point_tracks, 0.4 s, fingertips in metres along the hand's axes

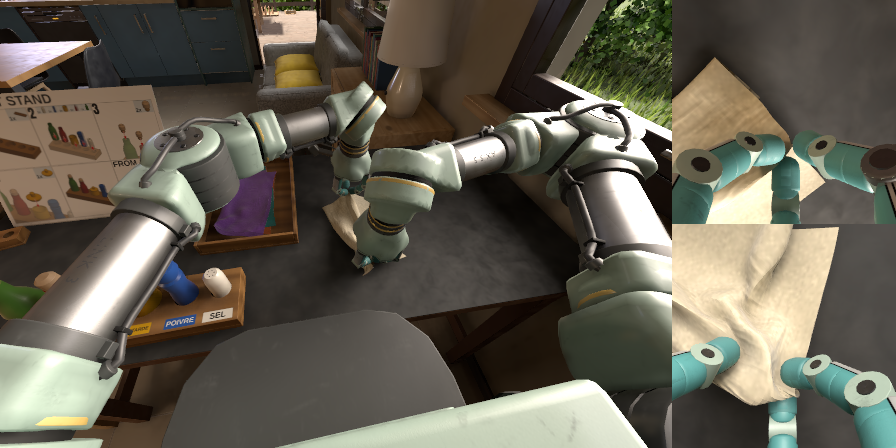R 72 67 502, -3 50 87, 17 86 -49, 21, tips 0 -39 147, 8 2 145, -8 3 146. L 31 -91 643, -4 45 89, -22 -88 43, 6, tips 0 15 147, 8 -4 146, -8 -3 146. Base. Head -10 48. Camera 479, 0 -66 -75
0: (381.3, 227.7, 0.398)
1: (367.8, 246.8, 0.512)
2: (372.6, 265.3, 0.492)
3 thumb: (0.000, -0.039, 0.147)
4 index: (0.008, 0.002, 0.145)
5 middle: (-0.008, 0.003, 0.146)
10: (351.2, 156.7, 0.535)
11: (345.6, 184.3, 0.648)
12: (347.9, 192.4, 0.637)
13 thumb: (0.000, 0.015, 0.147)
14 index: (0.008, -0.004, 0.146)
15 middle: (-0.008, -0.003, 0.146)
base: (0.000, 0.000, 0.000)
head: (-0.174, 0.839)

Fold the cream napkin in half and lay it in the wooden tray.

0: (382.6, 221.3, 0.389)
1: (368.9, 245.5, 0.500)
2: (372.0, 257.5, 0.487)
4 index: (0.004, 0.002, 0.144)
5 middle: (-0.004, 0.002, 0.144)
10: (350.9, 151.0, 0.526)
11: (346.1, 180.5, 0.638)
12: (347.9, 186.8, 0.629)
13 thumb: (0.000, 0.014, 0.147)
14 index: (0.003, -0.003, 0.144)
15 middle: (-0.005, -0.003, 0.145)
head: (-0.176, 0.839)
